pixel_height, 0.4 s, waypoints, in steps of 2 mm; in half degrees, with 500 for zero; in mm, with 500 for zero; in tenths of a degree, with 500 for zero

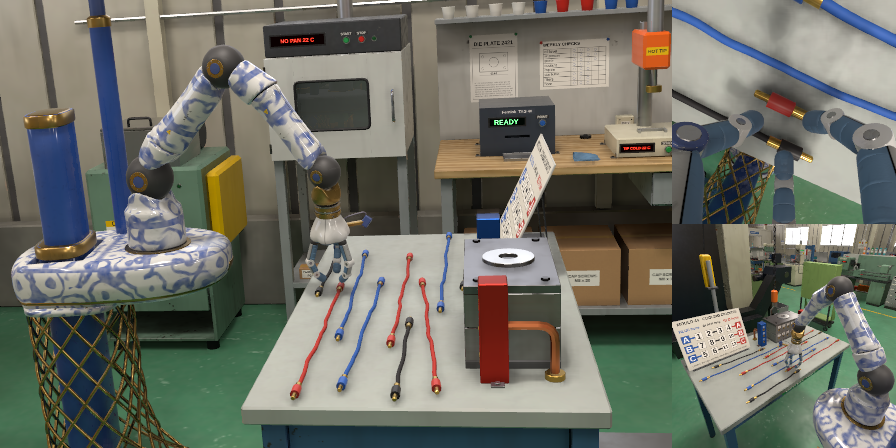R -46 638 1963, 2 99 14, -25 14 -96, 38, tips 0 -28 146, 23 13 147, -23 13 147. Base. Camera 1525, -2 26 97, 100 6 0

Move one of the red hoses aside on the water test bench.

R337273441490530504490t500505499i492496498m508496498
